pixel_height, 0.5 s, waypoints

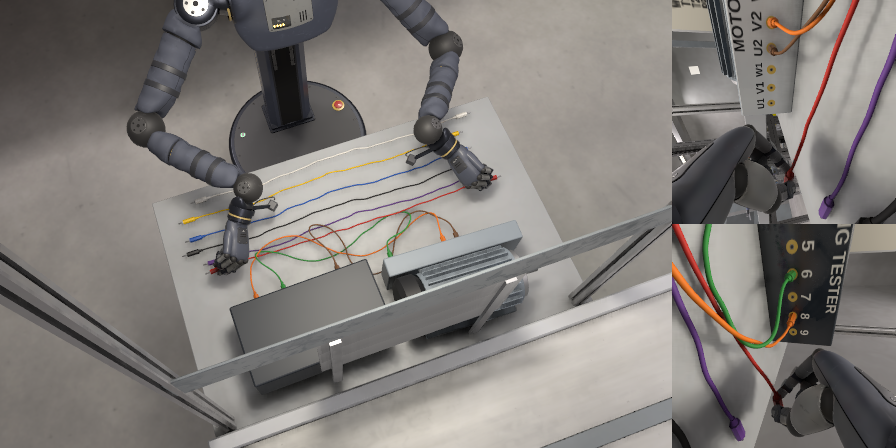R -319 1634 547, -68 63 -37, 41 -9 -91, 2, tips 13 34 125, 16 58 126, 6 44 67, -10 41 60, -22 41 54. L 375 1638 794, 76 64 13, -24 9 97, 2, tips 13 -35 124, 16 -59 125, 7 -44 68, -10 -41 60, -21 -40 55. Base. Camera 1688, -1 93 38, 100 2 0

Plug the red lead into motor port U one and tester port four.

R231269093503461505499t501508498i501492497m500500500r500500500l500500500 L489180076506539498498t501495498i501504499m500500499r500500500l500500500 B500500500
